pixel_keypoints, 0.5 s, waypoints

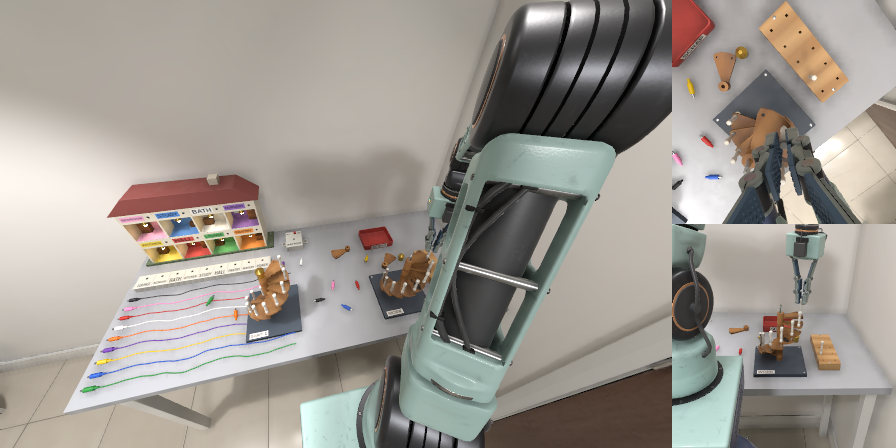R 288 63 667, 0 75 67, 97 17 -19, 8. Base. Camera 730, 0 -74 -67

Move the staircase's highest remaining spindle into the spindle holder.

R618472467600520470607523472 B500500500
